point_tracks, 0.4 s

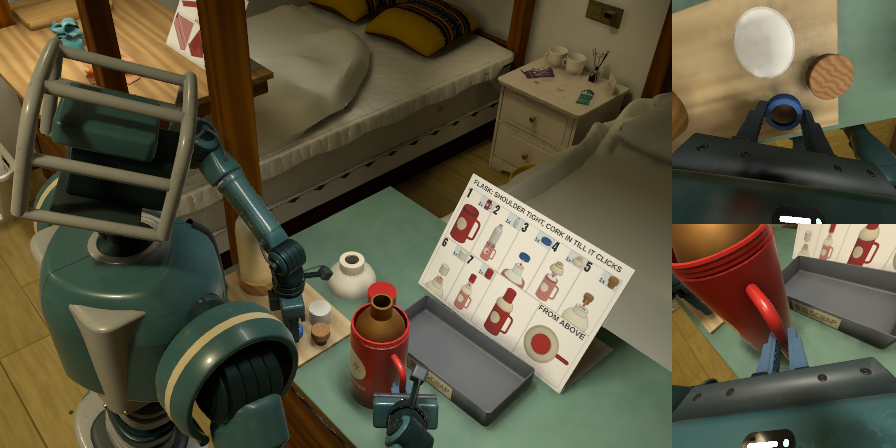R 124 313 1279, 4 -15 99, 100 2 -4, 12. L -98 231 1501, 1 78 62, 21 60 -77, 48. Base. Camera 1156, 0 -78 -63
0: (404.8, 415.8, 1.160)
1: (392.2, 388.1, 1.280)
2: (409.4, 388.7, 1.278)
10: (288.3, 288.0, 1.427)
11: (293.6, 338.6, 1.475)
12: (288.6, 316.3, 1.527)
base: (0.000, 0.000, 0.000)

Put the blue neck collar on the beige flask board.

0: (404.5, 415.8, 1.161)
1: (395.5, 388.4, 1.280)
2: (406.1, 388.7, 1.279)
10: (288.1, 291.2, 1.432)
11: (293.4, 339.7, 1.484)
12: (289.1, 320.6, 1.529)
